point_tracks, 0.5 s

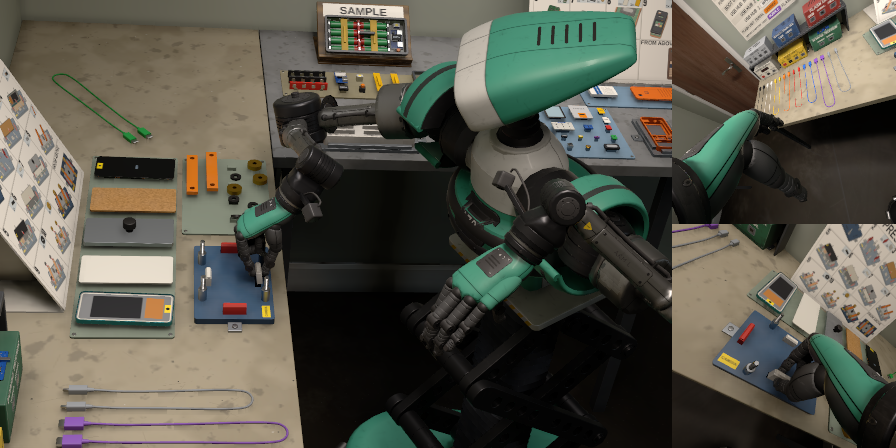R -137 78 1960, -4 84 55, -100 2 -9, 0, tips 15 35 125, 16 56 126, 6 45 65, -10 42 58, -22 41 53. L 177 140 1543, -10 80 59, 88 -20 43, 96, tips 15 12 123, 21 -106 124, 4 -106 125, -13 -107 122, -28 -104 102. Base. Camera 1247, 10 -81 -58
0: (256.6, 209.8, 1.895)
1: (262.5, 267.5, 1.961)
2: (251.1, 267.8, 1.959)
3: (0.015, 0.035, 0.125)
4: (0.016, 0.056, 0.126)
5: (0.006, 0.045, 0.065)
6: (-0.010, 0.042, 0.058)
7: (-0.022, 0.041, 0.053)
10: (479.2, 256.6, 1.472)
11: (498.2, 314.9, 1.568)
12: (428.3, 335.4, 1.518)
13: (0.015, 0.012, 0.123)
14: (0.021, -0.106, 0.124)
15: (0.004, -0.106, 0.125)
16: (-0.013, -0.107, 0.122)
17: (-0.028, -0.104, 0.102)
base: (0.000, 0.000, 0.000)

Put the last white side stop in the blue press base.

0: (251.5, 211.7, 1.901)
1: (260.3, 269.7, 1.966)
2: (248.9, 270.3, 1.964)
3: (0.016, 0.044, 0.122)
4: (0.017, 0.046, 0.123)
6: (-0.010, 0.041, 0.058)
7: (-0.021, 0.041, 0.053)
10: (479.2, 256.7, 1.472)
11: (498.1, 314.9, 1.568)
12: (428.3, 335.5, 1.518)
